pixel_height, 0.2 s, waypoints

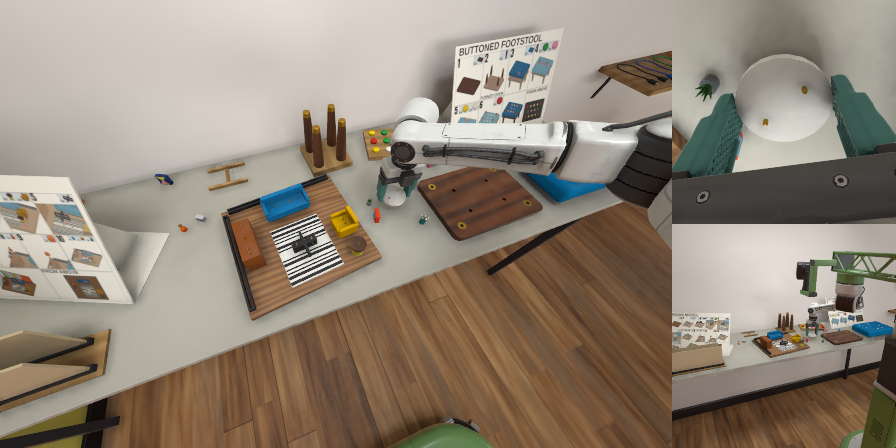R 165 512 432, 0 100 0, 98 0 22, 71. Base. Head -20 57. Camera 559, 0 84 54, 100 0 0

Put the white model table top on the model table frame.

R387188080500518500490 B500499500
